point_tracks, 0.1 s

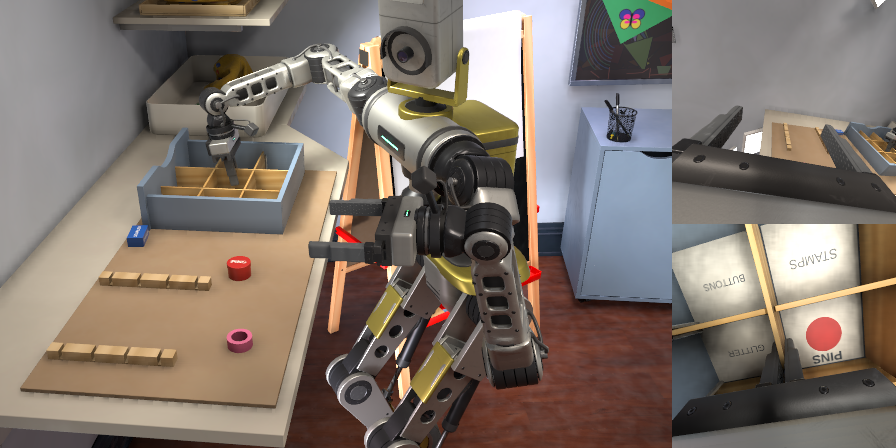R -257 -113 1919, 18 87 45, -11 47 -87, 4. L -10 5 1015, -97 -3 23, 22 -46 86, 110. Base. Camera 859, -1 -88 -48
0: (222.0, 134.6, 1.865)
1: (234.8, 176.5, 1.930)
2: (232.7, 180.5, 1.908)
10: (417.2, 229.5, 0.988)
11: (338.2, 205.1, 1.071)
12: (316.4, 250.6, 0.959)
base: (0.000, 0.000, 0.000)

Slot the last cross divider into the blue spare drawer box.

0: (222.1, 135.2, 1.866)
1: (234.7, 177.3, 1.929)
2: (232.9, 180.7, 1.911)
10: (416.9, 229.4, 0.988)
11: (338.0, 205.0, 1.071)
12: (316.2, 250.5, 0.960)
